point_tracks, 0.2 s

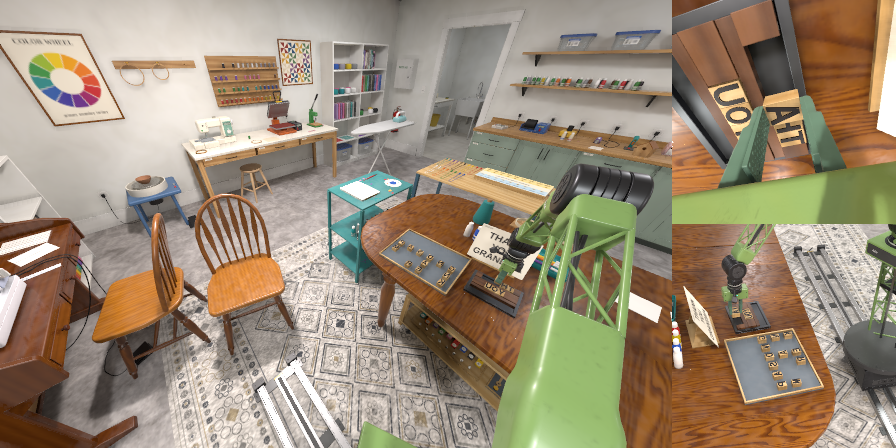R 770 262 1058, 0 81 59, 70 -42 58, 35. Base. Camera 879, 0 -81 -59
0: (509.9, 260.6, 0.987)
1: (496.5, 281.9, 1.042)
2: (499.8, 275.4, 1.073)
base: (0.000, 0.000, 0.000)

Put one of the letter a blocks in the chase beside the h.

0: (509.0, 262.3, 0.990)
1: (496.1, 282.7, 1.049)
2: (498.5, 277.7, 1.073)
